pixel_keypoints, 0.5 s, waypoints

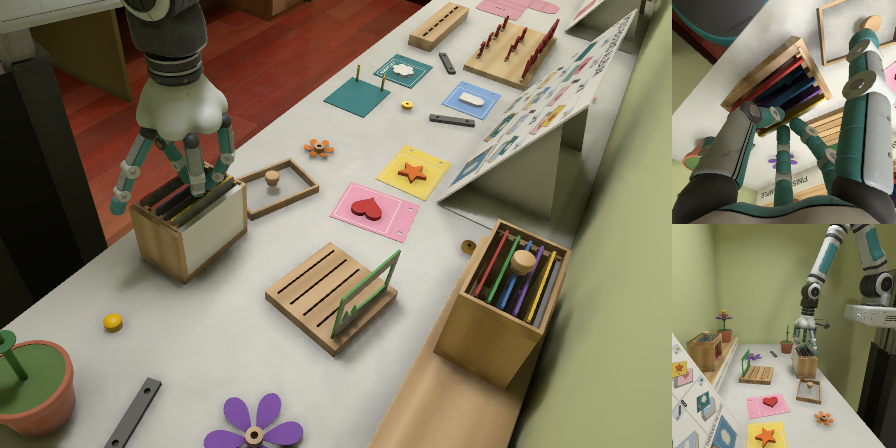R -186 -60 680, -5 73 68, 83 40 -38, 12, tips 0 -13 145, 99 -32 141, 9 12 147, -9 11 147, -98 -32 141. Camera 593, 10 -70 -70

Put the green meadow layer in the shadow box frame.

R488389412470496429492518424t500498501i514495489m499500499r501500500l487495489
